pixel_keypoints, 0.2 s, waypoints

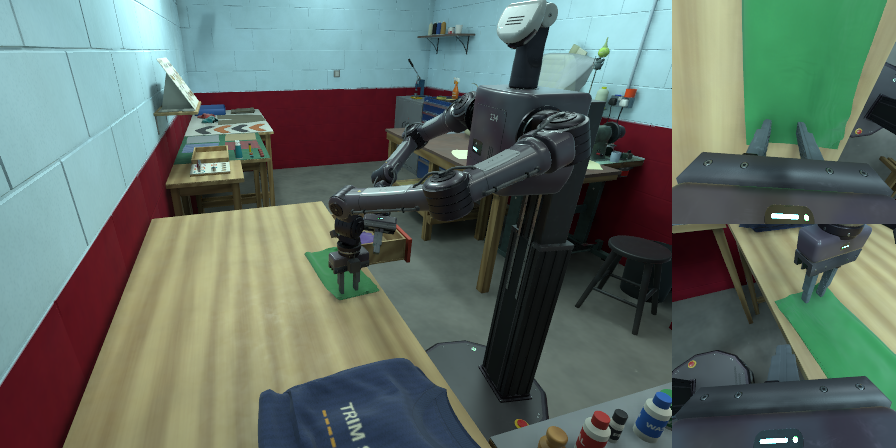R 135 88 1245, -15 91 -38, -99 -15 2, 0. L 38 191 1122, 0 91 42, 92 -17 35, 36. Base. Camera 1463, 0 -91 -42

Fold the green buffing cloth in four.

R543489500542538500536537500 L512543502520592501503598502 B500500500
